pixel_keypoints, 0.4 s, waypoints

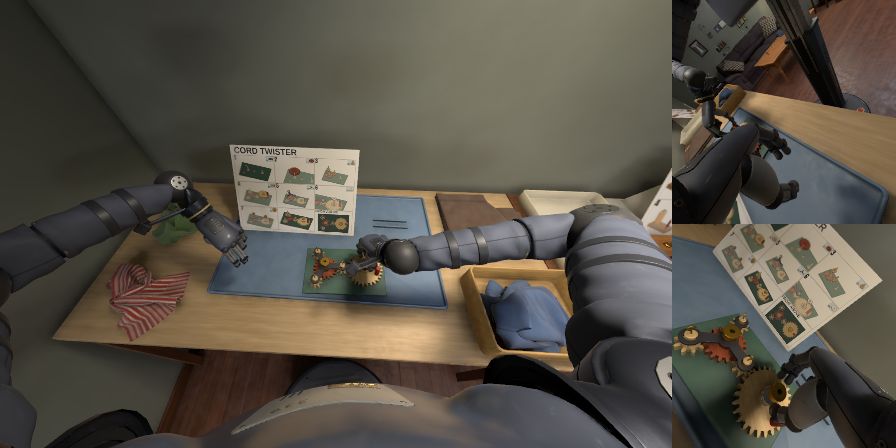R 93 112 677, 1 61 79, -31 -75 58, 35, tips 15 22 124, 24 72 125, 6 72 125, -10 41 62, -21 39 57. L -286 90 619, 0 61 79, -84 -43 33, 38, tips 15 -21 124, 24 -73 126, 6 -74 125, -10 -41 66, -21 -39 60. Camera 691, 0 -61 -79

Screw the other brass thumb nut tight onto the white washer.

R534521499537559511521548488t499500500i500500500m500500500r500500502l500500502 L378509500388539502404556498t500500500i500500499m500500500r500500499l499500500
